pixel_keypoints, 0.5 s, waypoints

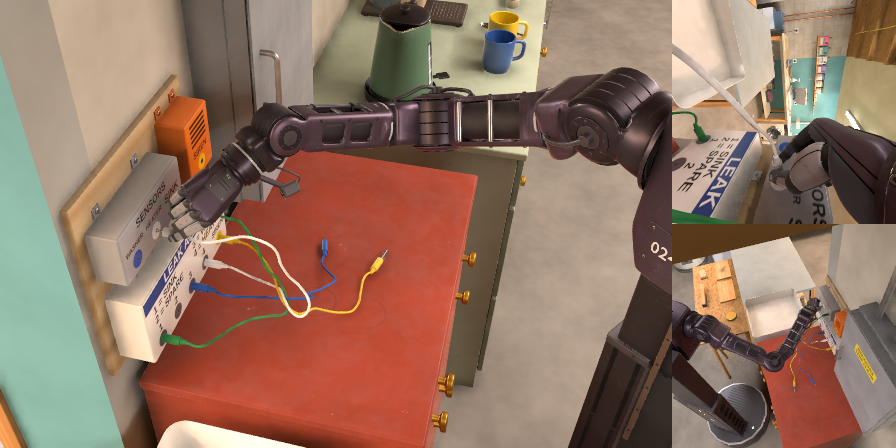R -222 10 1080, -73 48 49, -23 50 -84, 2, tips 13 29 104, 14 50 106, 6 38 53, -8 36 47, -18 35 43. Base. Camera 991, 0 -75 -66

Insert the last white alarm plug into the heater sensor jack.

R393445502339504500335513504t503518493i503482492m500500500r500499500l501499501 B500500500
